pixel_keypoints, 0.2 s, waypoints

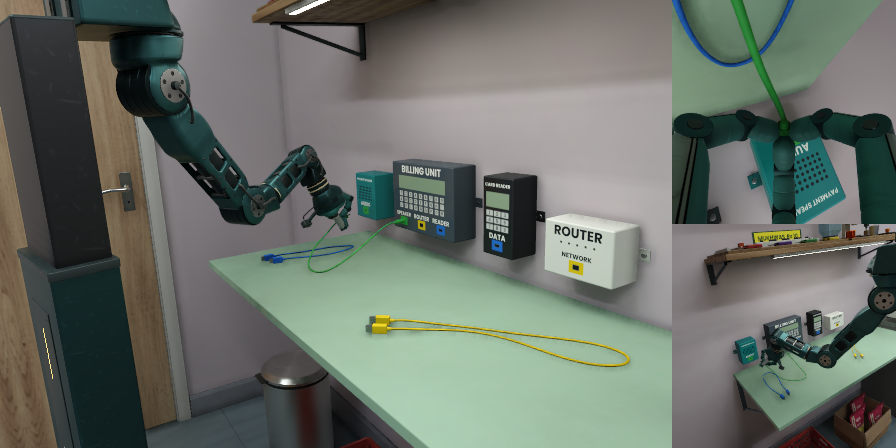R 24 -17 1568, 41 44 80, -26 -78 57, 4, tips 0 -13 136, 12 7 137, -4 2 130. Base. Camera 420, -6 -97 -22

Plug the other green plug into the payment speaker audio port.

R490460518509490517509483513t500507495i491493492m498501503
